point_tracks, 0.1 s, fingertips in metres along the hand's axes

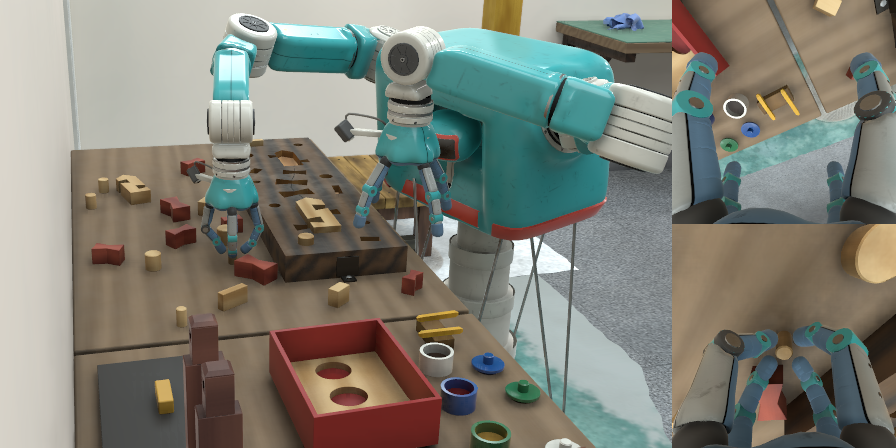R -172 37 1476, -3 93 37, 99 -1 12, 23, tips 0 -17 123, 20 0 123, 0 19 123, -18 0 123. L 93 -17 1216, -3 93 36, -53 -32 78, 126, tips 0 73 123, 73 0 123, 0 -73 123, -73 0 123. Base. Camera 599, 3 -93 -36
0: (230.7, 177.0, 1.432)
1: (218.4, 245.7, 1.474)
2: (244.2, 245.3, 1.479)
3 thumb: (0.000, -0.017, 0.123)
4 index: (0.020, 0.000, 0.123)
5 middle: (0.000, 0.019, 0.123)
6 ring: (-0.018, 0.000, 0.123)
10: (408.4, 125.1, 1.173)
11: (372.9, 194.6, 1.273)
12: (436.3, 227.6, 1.159)
13 thumb: (0.000, 0.073, 0.123)
14 index: (0.073, 0.000, 0.123)
15 middle: (0.000, -0.073, 0.123)
16 ring: (-0.073, 0.000, 0.123)
base: (0.000, 0.000, 0.000)

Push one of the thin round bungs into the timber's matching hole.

0: (230.7, 177.7, 1.433)
1: (221.2, 246.3, 1.475)
2: (241.5, 246.0, 1.479)
3 thumb: (0.000, -0.012, 0.123)
4 index: (0.016, 0.000, 0.123)
5 middle: (0.000, 0.014, 0.123)
6 ring: (-0.013, 0.000, 0.123)
10: (408.3, 125.3, 1.173)
11: (372.9, 194.7, 1.273)
12: (436.2, 227.7, 1.159)
